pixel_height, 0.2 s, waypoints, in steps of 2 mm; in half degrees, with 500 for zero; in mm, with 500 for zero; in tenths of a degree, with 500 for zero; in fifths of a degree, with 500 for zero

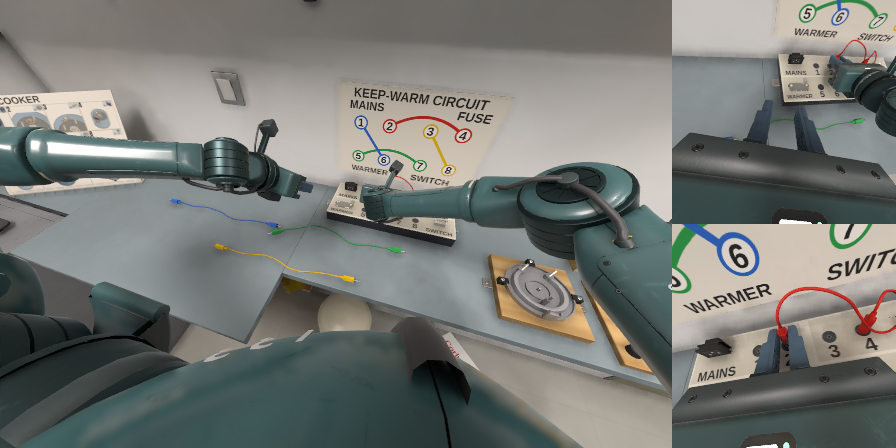R 149 435 541, 27 49 83, 95 0 -31, 13. L -82 328 433, 41 67 62, 84 0 -55, 30. Base. Head 18 47. Camera 1408, 0 73 68, 100 0 0

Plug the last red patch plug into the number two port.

R383194482500500500488 L300184540500500501500 B500500500 E499499
